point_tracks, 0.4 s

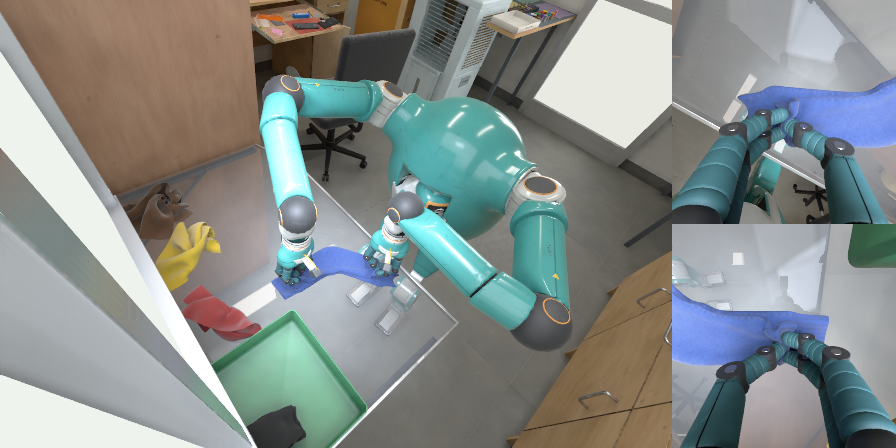R -101 125 791, -13 61 78, -74 47 -48, 0, tips 0 -6 146, 12 5 147, -12 5 147. L 113 113 833, -12 61 78, -95 -30 9, 0, tips 0 7 145, 12 -3 146, -12 -4 147. Base. Camera 1574, 12 -61 -78
0: (295.2, 247.1, 0.697)
1: (297.1, 271.6, 0.796)
2: (290.6, 276.0, 0.786)
3: (0.000, -0.006, 0.146)
4: (0.012, 0.005, 0.147)
5: (-0.012, 0.005, 0.147)
10: (390.1, 240.3, 0.739)
11: (374.7, 265.5, 0.834)
12: (382.1, 267.9, 0.832)
13: (0.000, 0.007, 0.145)
14: (0.012, -0.003, 0.146)
15: (-0.012, -0.004, 0.147)
base: (0.000, 0.000, 0.000)

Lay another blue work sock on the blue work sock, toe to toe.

0: (295.3, 249.4, 0.702)
1: (297.1, 273.6, 0.801)
2: (290.7, 278.0, 0.791)
3: (0.000, 0.019, 0.131)
4: (0.012, -0.014, 0.136)
5: (-0.012, -0.014, 0.137)
10: (389.3, 242.5, 0.744)
11: (374.0, 267.4, 0.839)
12: (381.4, 269.8, 0.837)
13: (0.000, -0.016, 0.132)
14: (0.012, 0.014, 0.137)
15: (-0.012, 0.015, 0.137)
